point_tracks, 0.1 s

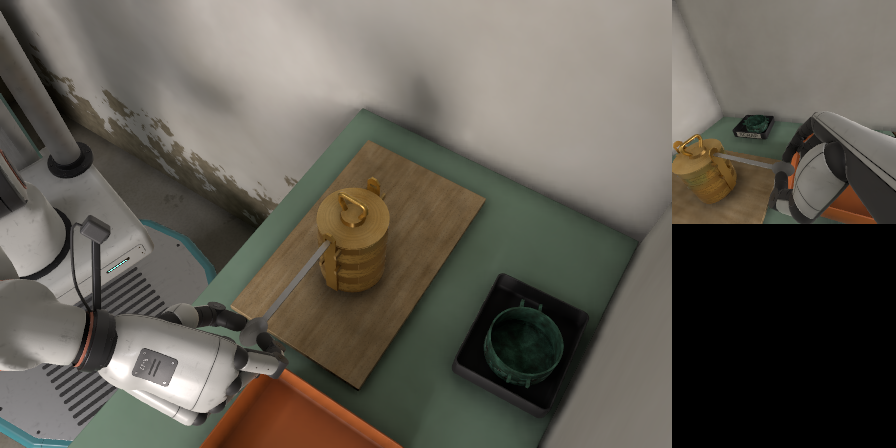R -101 137 798, 42 -2 91, 81 46 -36, 10, tips 25 44 155, 25 86 157, 9 64 89, -14 61 79, -31 60 72. Base. Camera 908, -3 -54 -84
0: (196.8, 350.8, 0.689)
1: (246.4, 325.8, 0.803)
2: (264.3, 338.1, 0.793)
3: (0.025, 0.044, 0.155)
4: (0.025, 0.086, 0.157)
5: (0.009, 0.064, 0.089)
6: (-0.014, 0.061, 0.079)
7: (-0.031, 0.060, 0.072)
base: (0.000, 0.000, 0.000)

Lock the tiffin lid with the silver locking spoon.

0: (204.0, 343.0, 0.693)
1: (255.1, 321.2, 0.806)
2: (267.2, 329.4, 0.799)
3: (0.025, 0.049, 0.153)
4: (0.026, 0.079, 0.154)
7: (-0.030, 0.060, 0.072)
